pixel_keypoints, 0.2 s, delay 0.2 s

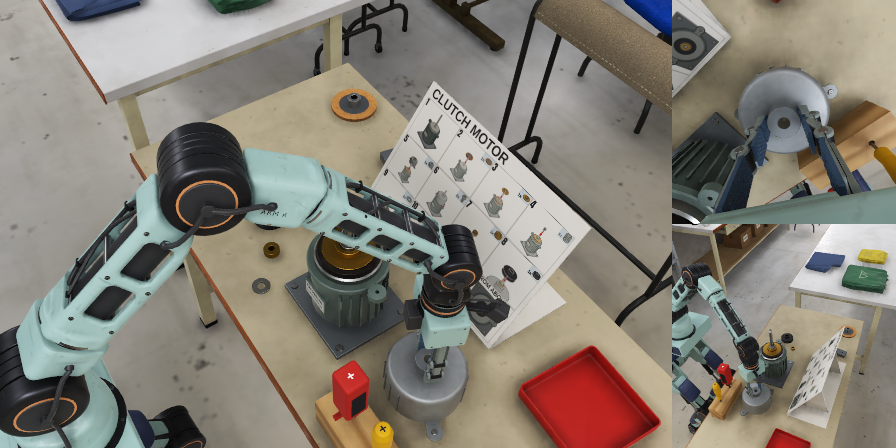R 151 217 1110, 0 62 79, 13 78 -61, 43. Base. Camera 1130, 0 -62 -79

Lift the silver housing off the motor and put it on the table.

R598654517586687513593730519
